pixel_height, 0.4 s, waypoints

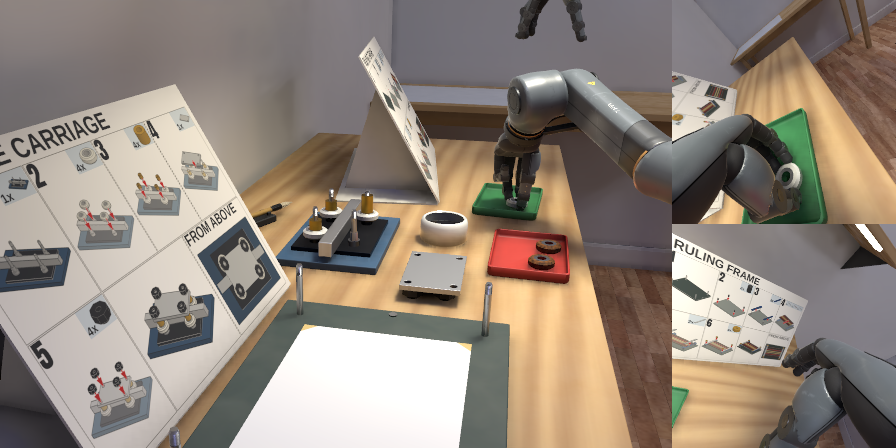R 411 102 1366, 0 100 0, -74 0 68, 96, tips 17 -13 122, 29 106 123, 6 107 125, -18 107 121. L 323 368 1170, 0 100 -1, 0 -1 -100, 30, tips 17 -24 123, 26 -71 125, 6 -70 124, -13 -40 63. Camera 395, 0 34 94, 100 0 0

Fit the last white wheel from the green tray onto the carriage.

R550032293 L510166085500507500486t501489497i499507499m500506498r500499495
